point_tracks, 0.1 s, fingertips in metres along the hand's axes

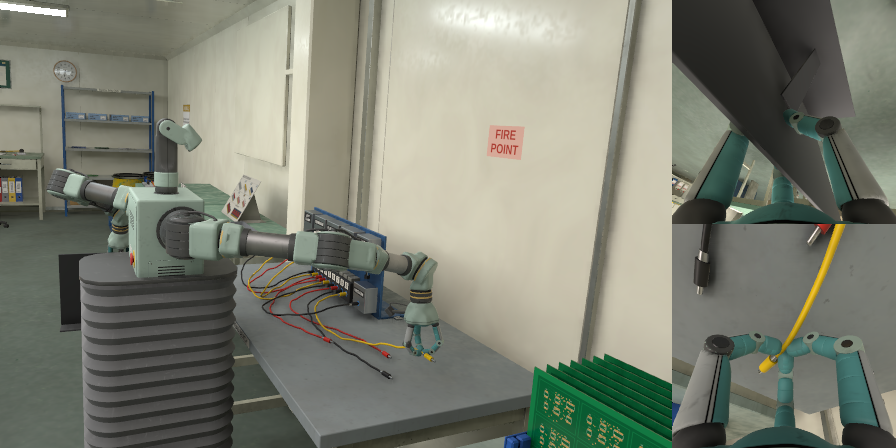R 233 356 1511, 2 100 9, 81 -7 58, 5, tips 0 -11 132, 9 7 131, -6 6 133. L -853 162 2195, -17 90 39, 41 43 -80, 0, tips 0 7 147, 5 -6 146, -4 -6 145. Base. Camera 650, 6 -98 -18
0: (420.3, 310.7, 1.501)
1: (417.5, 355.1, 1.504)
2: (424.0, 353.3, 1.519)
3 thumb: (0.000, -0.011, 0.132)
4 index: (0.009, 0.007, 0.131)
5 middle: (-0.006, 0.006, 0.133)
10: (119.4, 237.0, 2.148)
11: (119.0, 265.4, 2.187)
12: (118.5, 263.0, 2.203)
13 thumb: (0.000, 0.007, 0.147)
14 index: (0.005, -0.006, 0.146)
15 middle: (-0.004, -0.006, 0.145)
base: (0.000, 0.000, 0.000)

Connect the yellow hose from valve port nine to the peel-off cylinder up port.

0: (420.3, 306.8, 1.500)
1: (418.0, 351.0, 1.505)
2: (423.3, 349.6, 1.517)
3 thumb: (0.000, -0.008, 0.130)
4 index: (0.008, 0.004, 0.129)
5 middle: (-0.003, 0.002, 0.129)
10: (119.5, 236.2, 2.146)
11: (119.8, 268.3, 2.163)
12: (117.9, 258.7, 2.225)
13 thumb: (0.000, -0.031, 0.114)
14 index: (-0.035, 0.020, 0.097)
15 middle: (0.034, 0.020, 0.099)
